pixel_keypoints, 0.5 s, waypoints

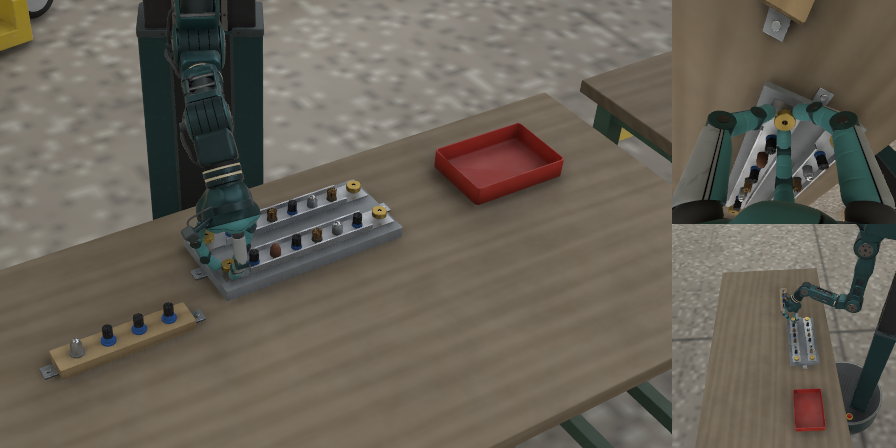R -172 63 1806, -4 78 63, -44 -58 69, 25, tips 0 -21 152, 18 10 152, -19 11 152. Base. Camera 1229, 4 -78 -63

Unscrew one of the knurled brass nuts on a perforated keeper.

R392470501399562506388551496t500513495i484491493m518489492 B500500500
